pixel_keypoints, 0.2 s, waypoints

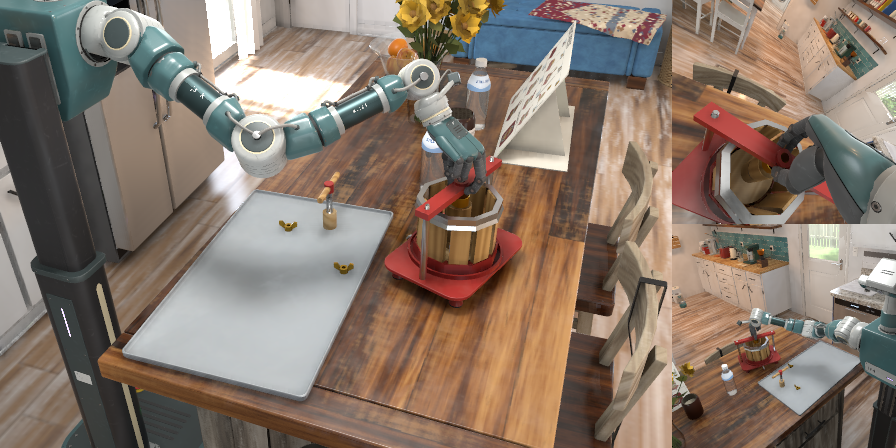R 248 -79 1361, 3 83 56, 76 35 -55, 24, tips 15 27 124, 24 65 125, 6 65 124, -10 43 56, -22 42 51. Base. Camera 904, -2 -83 -56

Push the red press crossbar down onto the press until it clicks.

R628367505616445502628453508t504534486i498482494m499483493r500499500l500500500 B500500500
